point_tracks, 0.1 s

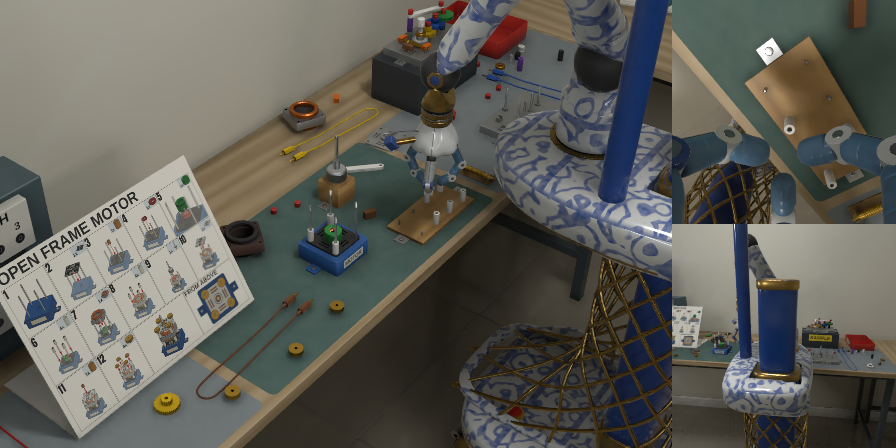R 187 -75 1969, -1 80 60, 22 -58 78, 22, tips 0 -20 132, 16 10 132, -17 9 132. Base. Camera 1257, 0 -79 -61
0: (434.5, 132.7, 1.897)
1: (428.7, 190.8, 1.952)
2: (431.9, 178.9, 1.985)
3: (0.000, -0.020, 0.132)
4: (0.016, 0.010, 0.132)
5: (-0.017, 0.009, 0.132)
base: (0.000, 0.000, 0.000)

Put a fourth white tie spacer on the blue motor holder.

0: (440.4, 145.2, 1.925)
1: (434.4, 201.9, 1.981)
2: (438.5, 190.0, 2.014)
4: (0.017, 0.009, 0.132)
